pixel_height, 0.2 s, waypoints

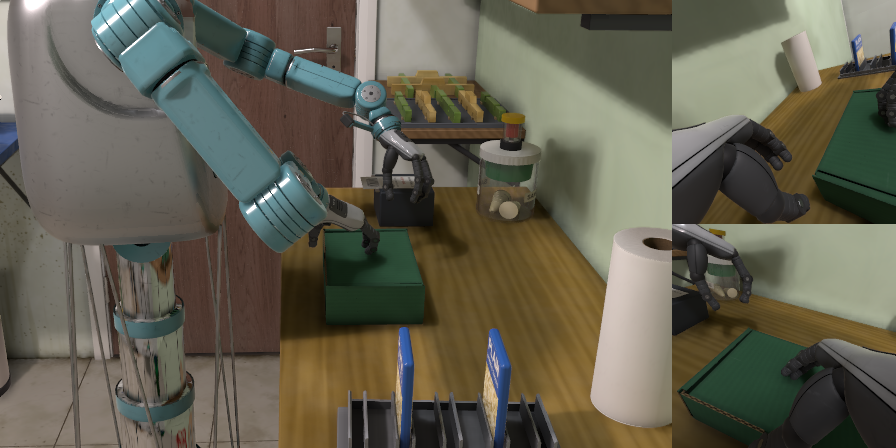R 15 605 1434, -6 86 50, 100 6 2, 86, tips 15 -3 124, 21 95 126, 6 101 125. L 145 568 1602, -6 94 -33, -82 14 56, 43, tips 15 -18 124, 21 -76 125, 4 -75 125. Base. Camera 702, 0 37 93, 100 -1 0

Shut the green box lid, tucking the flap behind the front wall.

R338243095499500509501t500500500i500502500m498500501 L400187147500500500499t500500500i500500500m500500500 B500500500
